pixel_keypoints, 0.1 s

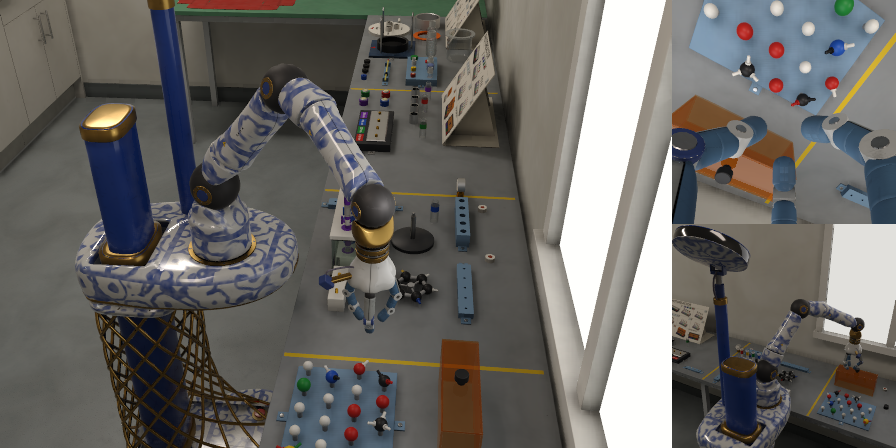R 65 177 1388, 1 83 56, 12 -55 82, 30, tips 0 -23 146, 20 12 146, -20 11 146. Base. Camera 1173, -1 -83 -55

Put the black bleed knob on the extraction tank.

R535563500532654498534625502t500501500i500500500m500500500 B501453500
